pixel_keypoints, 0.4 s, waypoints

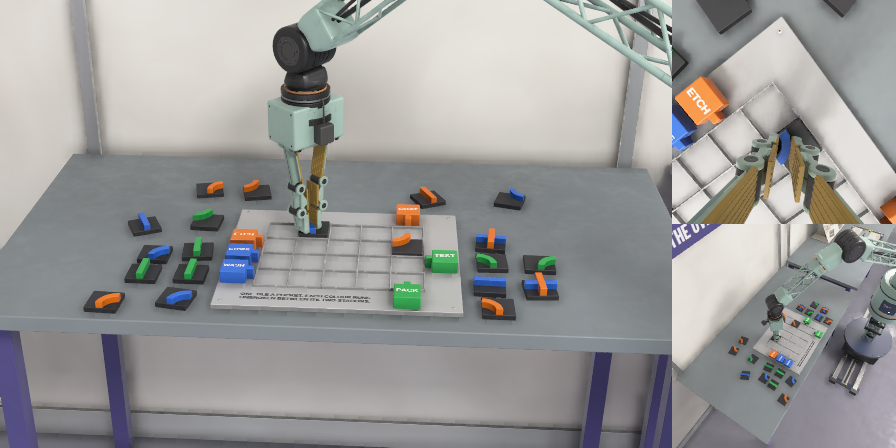R -54 -13 1966, 0 89 45, 76 -30 58, 16. Base. Camera 926, 0 -89 -45

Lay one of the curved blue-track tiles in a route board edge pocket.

R470405501461497498481485503 B500500500
